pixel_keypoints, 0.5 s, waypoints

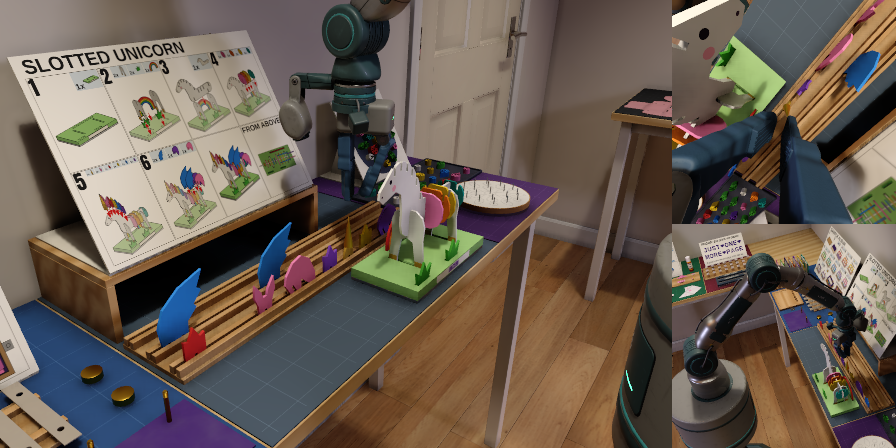R 27 -53 920, -1 91 40, -97 -10 21, 11. Base. Camera 471, 0 -91 -41

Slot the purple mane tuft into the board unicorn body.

R500397500507506496492499507 B500500500
